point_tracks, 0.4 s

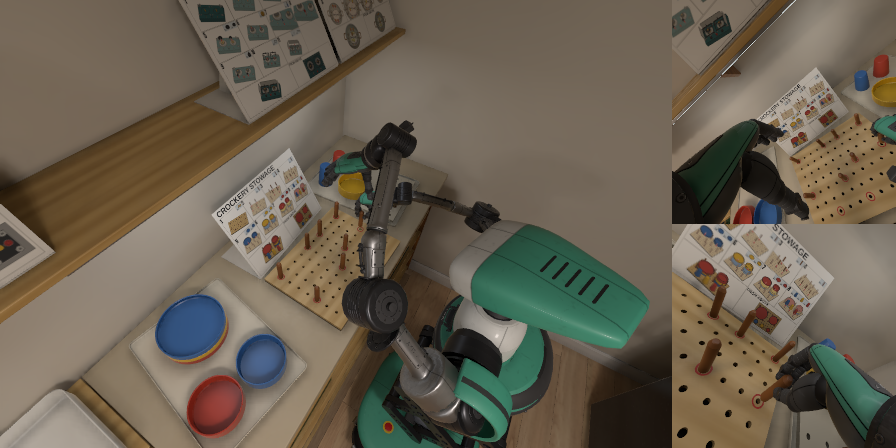R 106 -34 1235, -17 59 79, -82 -53 22, 8, tips 16 39 125, 22 64 127, 2 59 125, -10 40 66, -21 39 60. L 40 -98 840, -4 66 75, 83 44 -34, 96, tips 15 12 123, 21 -106 124, 4 -106 125, -13 -107 122, -28 -104 102. Base. Camera 1895, 4 -65 -75
0: (369.8, 194.2, 1.140)
1: (365.0, 216.3, 1.232)
2: (359.0, 212.6, 1.238)
3: (0.016, 0.039, 0.125)
4: (0.022, 0.064, 0.127)
5: (0.002, 0.059, 0.125)
6: (-0.010, 0.040, 0.066)
7: (-0.021, 0.039, 0.060)
10: (353.5, 148.5, 0.750)
11: (368.9, 195.0, 0.820)
12: (331.8, 177.7, 0.860)
13: (0.015, 0.012, 0.123)
14: (0.021, -0.106, 0.124)
15: (0.004, -0.106, 0.125)
16: (-0.013, -0.107, 0.122)
17: (-0.028, -0.104, 0.102)
base: (0.000, 0.000, 0.000)

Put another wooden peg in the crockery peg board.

0: (371.2, 194.2, 1.147)
1: (365.0, 216.6, 1.236)
2: (360.7, 213.9, 1.241)
3: (0.014, 0.055, 0.119)
4: (0.021, 0.058, 0.125)
5: (0.004, 0.051, 0.121)
6: (-0.010, 0.040, 0.065)
10: (353.5, 148.5, 0.750)
11: (368.8, 195.0, 0.820)
12: (331.8, 177.7, 0.860)
